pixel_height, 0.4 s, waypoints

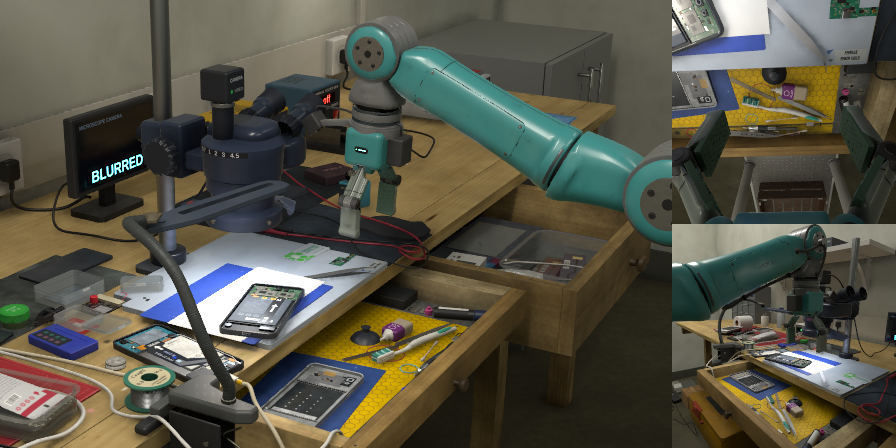R 51 496 1391, -5 100 3, 49 0 87, 92. Camera 597, 1 34 94, 100 -2 0

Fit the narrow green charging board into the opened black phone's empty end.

R360234047516500530468
